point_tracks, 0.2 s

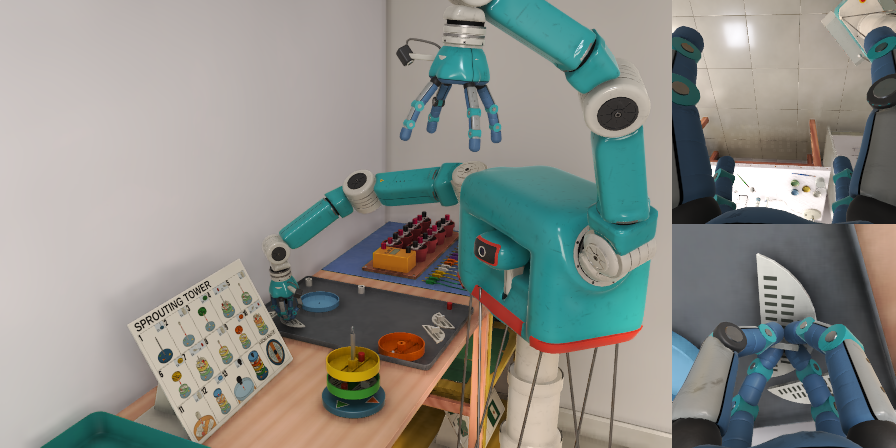R -135 264 2013, 15 91 39, -97 6 23, 7, tips 0 -10 123, 9 0 123, 0 11 122, -10 0 123. L 171 -132 1028, -7 96 28, -28 -29 91, 126, tips 0 73 123, 73 0 123, 0 -73 123, -73 0 123. Base. Camera 916, -2 -95 -31
0: (280.8, 277.9, 1.966)
1: (292.6, 314.3, 2.010)
2: (283.7, 314.6, 2.016)
3: (0.000, -0.010, 0.123)
4: (0.009, 0.000, 0.123)
5: (0.000, 0.011, 0.122)
6: (-0.010, 0.000, 0.123)
10: (461.2, 49.9, 0.994)
11: (430.8, 125.3, 1.095)
12: (473.7, 142.9, 0.961)
13: (0.000, 0.073, 0.123)
14: (0.073, 0.000, 0.123)
15: (0.000, -0.073, 0.123)
16: (-0.073, 0.000, 0.123)
base: (0.000, 0.000, 0.000)

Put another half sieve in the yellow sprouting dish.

0: (282.9, 269.5, 1.950)
1: (293.6, 306.4, 1.994)
2: (286.9, 306.7, 1.998)
3: (0.000, 0.001, 0.117)
4: (-0.007, 0.000, 0.114)
5: (0.000, -0.003, 0.114)
6: (0.007, 0.000, 0.113)
10: (461.4, 49.8, 0.994)
11: (431.0, 125.3, 1.095)
12: (473.9, 142.9, 0.961)
